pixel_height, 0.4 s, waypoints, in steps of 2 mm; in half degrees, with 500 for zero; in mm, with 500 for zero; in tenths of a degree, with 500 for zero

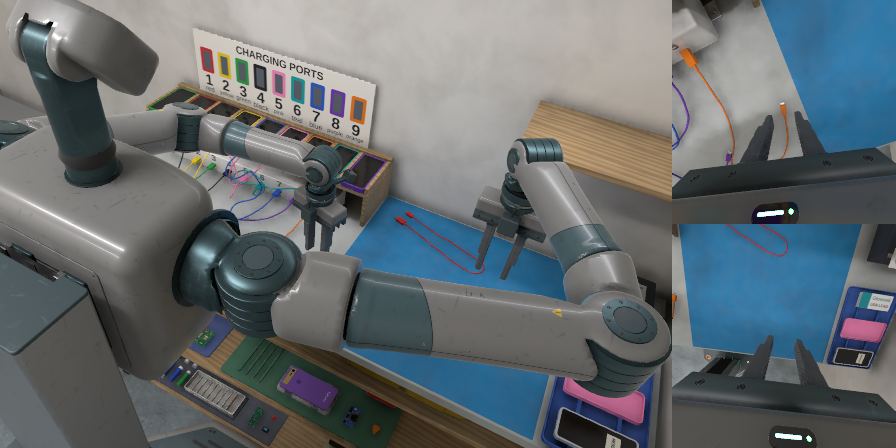R 357 742 693, 0 100 0, 88 0 -48, 40. L 12 930 900, 0 100 0, 73 0 -69, 40. Base. Camera 1839, 4 68 73, 100 -6 0

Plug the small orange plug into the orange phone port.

R492266549 L316251450500499500489 B500500500
